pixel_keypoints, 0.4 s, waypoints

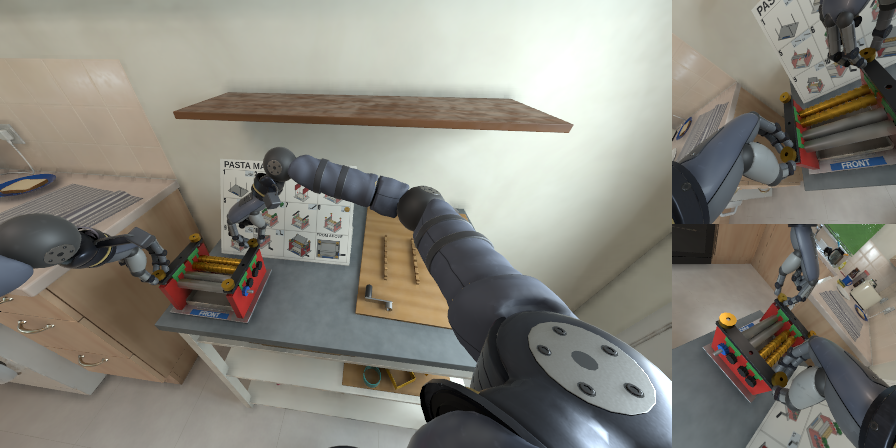R -219 44 588, 1 78 63, -99 11 -13, 18, tips 14 28 124, 24 61 126, 6 62 126, -10 40 59, -21 40 53. L -400 110 505, -1 79 62, 17 61 -77, 18, tips 15 -30 124, 24 -63 126, 6 -62 125, -9 -40 58, -21 -40 53. Base. Head -33 39. Camera 546, 0 -78 -63

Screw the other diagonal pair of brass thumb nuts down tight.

R403466500419526487412522511t502512497i499494498m500493497r499502497l500502498 L290512499315577514326567486t500489497i499508498m500504498r499499498l500499499 B500500500 E501500
